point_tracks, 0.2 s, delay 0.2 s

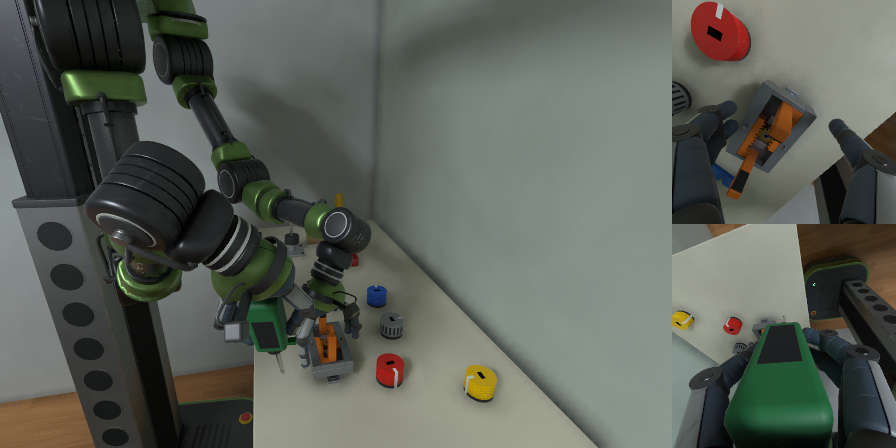R -88 138 452, 3 74 67, -100 6 -2, 35, tips 0 -27 145, 12 26 146, -12 26 146. L -13 241 681, 10 92 37, -77 31 -56, 102, tips 0 60 146, 12 -59 147, -12 -59 147. Base. Camera 538, 0 -94 -34
0: (251.5, 267.6, 0.372)
1: (289.8, 325.2, 0.453)
2: (248.1, 327.9, 0.452)
3: (0.000, -0.027, 0.145)
4: (0.012, 0.026, 0.146)
5: (-0.012, 0.026, 0.146)
10: (322.0, 292.2, 0.637)
11: (303.9, 359.0, 0.647)
12: (351.1, 328.4, 0.715)
13: (0.000, 0.060, 0.146)
14: (0.012, -0.059, 0.147)
15: (-0.012, -0.059, 0.147)
base: (0.000, 0.000, 0.000)

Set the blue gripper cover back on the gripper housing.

0: (251.2, 266.7, 0.372)
1: (284.1, 325.0, 0.452)
2: (253.4, 326.9, 0.451)
3: (0.000, 0.002, 0.133)
4: (0.012, 0.002, 0.137)
5: (-0.012, 0.002, 0.138)
10: (320.4, 255.6, 0.656)
11: (308.0, 321.4, 0.671)
12: (364.0, 299.1, 0.697)
14: (0.012, -0.060, 0.147)
